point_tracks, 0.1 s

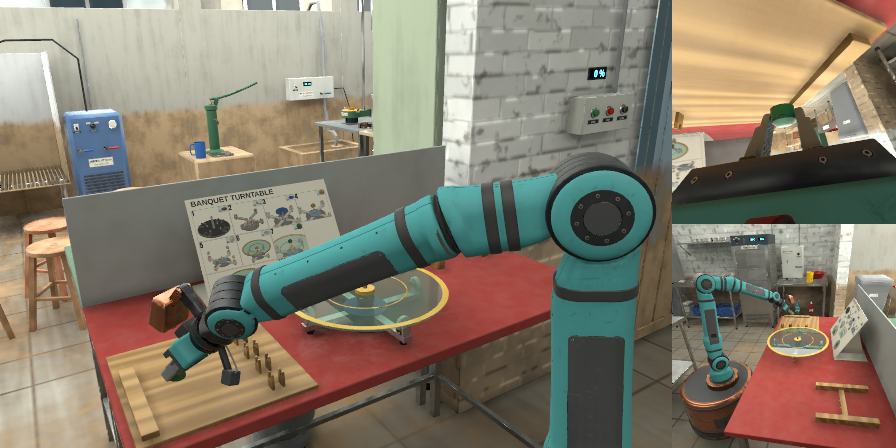R -295 267 995, -59 59 55, -50 27 -82, 31. Camera 626, -3 -95 -30
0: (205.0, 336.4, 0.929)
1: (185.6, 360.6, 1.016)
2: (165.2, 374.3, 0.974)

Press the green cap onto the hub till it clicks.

0: (231.1, 323.2, 0.959)
1: (210.3, 348.3, 1.045)
2: (196.0, 357.1, 1.016)
